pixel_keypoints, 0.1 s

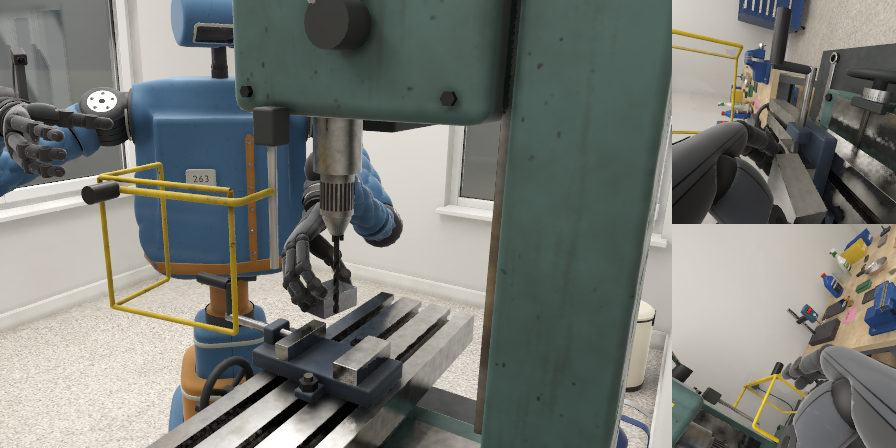R -347 -123 754, 98 16 -9, -14 39 -91, 96, tips 17 -13 122, 29 106 124, 6 107 125, -18 107 121. L -13 100 826, 45 86 -24, 71 -18 68, 64, tips 16 -8 124, 27 -88 124, 6 -89 124, -16 -83 121. Camera 1356, 1 -96 -26

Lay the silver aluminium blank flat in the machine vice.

R164345500268349500220381500 L436506456491601464461624466t503470496i498521498m500512498r500500500
